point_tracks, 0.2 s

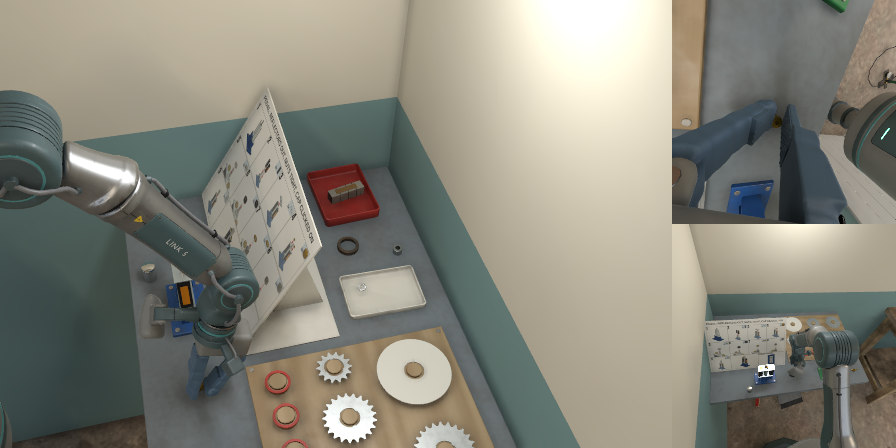R -235 278 1256, -30 78 54, -91 -7 -41, 12. Base. Camera 1145, 4 -68 -73
0: (210.9, 337.8, 1.190)
1: (205.1, 387.2, 1.262)
2: (186.5, 387.6, 1.249)
base: (0.000, 0.000, 0.000)

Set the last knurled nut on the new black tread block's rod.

0: (207.1, 311.9, 1.179)
1: (201.3, 363.2, 1.250)
2: (182.7, 363.4, 1.237)
